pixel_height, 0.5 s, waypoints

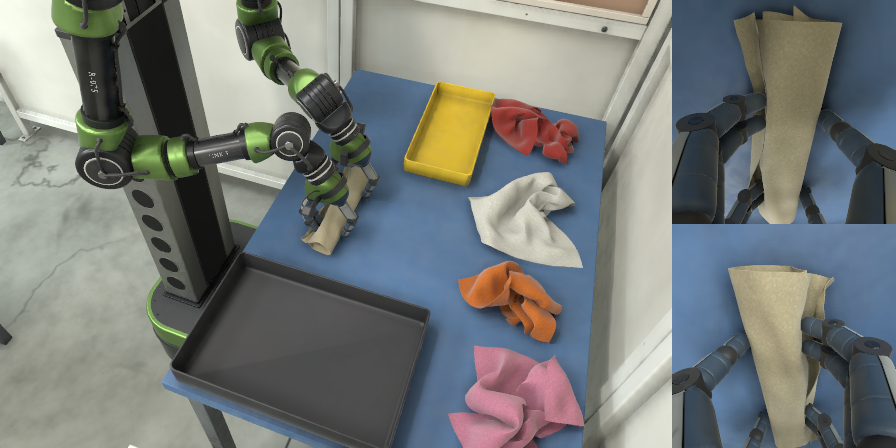R -18 874 755, 0 100 0, -92 0 39, 46, tips 0 -40 146, 12 23 147, -12 23 147. L 31 873 870, 0 100 0, 92 0 -40, 46, tips 0 40 146, 12 -24 148, -12 -24 148. Base. Camera 892, 0 75 66, 100 0 0

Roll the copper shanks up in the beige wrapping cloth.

R327224018500500500485t500499499i500493499m500492499 L349186018500500500485t500488497i500513496m500512496 B500500500
